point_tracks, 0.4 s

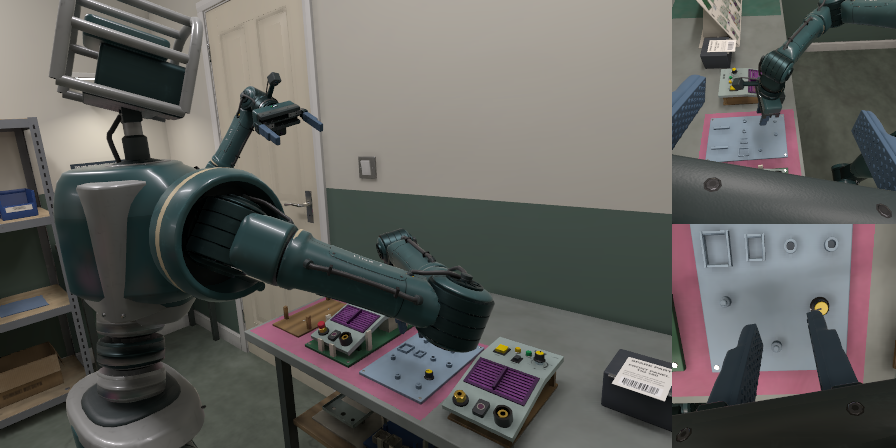R 167 230 919, 23 89 39, 81 4 -58, 35. L -90 -216 993, 61 53 -59, -80 37 -48, 110. Base. Camera 547, -7 -97 -22
0: (401.8, 282.2, 0.872)
1: (399.9, 325.7, 0.935)
2: (422.9, 330.3, 0.903)
10: (270.9, 112.3, 1.064)
11: (273.2, 138.9, 0.961)
12: (319.4, 124.5, 1.024)
base: (0.000, 0.000, 0.000)

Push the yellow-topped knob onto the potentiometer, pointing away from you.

0: (424.7, 297.4, 0.878)
1: (416.0, 345.3, 0.924)
2: (438.8, 352.4, 0.889)
10: (270.9, 112.4, 1.064)
11: (273.2, 138.9, 0.961)
12: (319.4, 124.6, 1.024)
